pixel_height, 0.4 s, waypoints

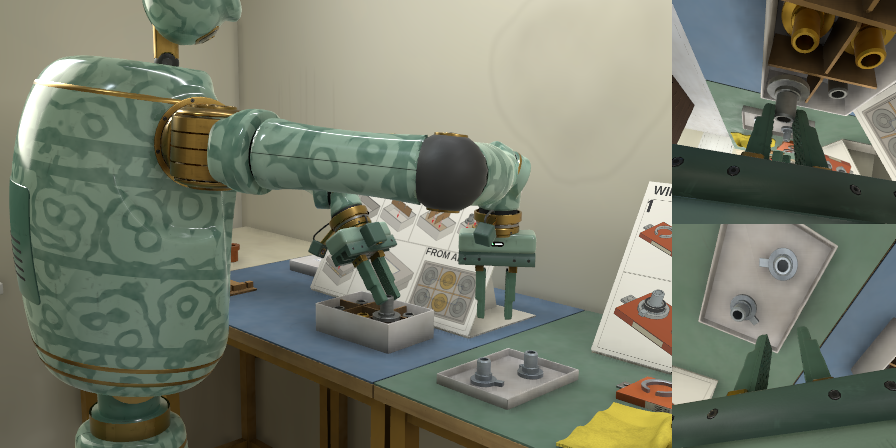R 238 375 1248, 0 100 0, -99 0 17, 29. L 82 384 1365, 41 80 -44, 72 0 69, 21. Base. Camera 471, 0 19 98, 100 0 0

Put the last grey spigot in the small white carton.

R493309096 L385300076500500500491 B500500500
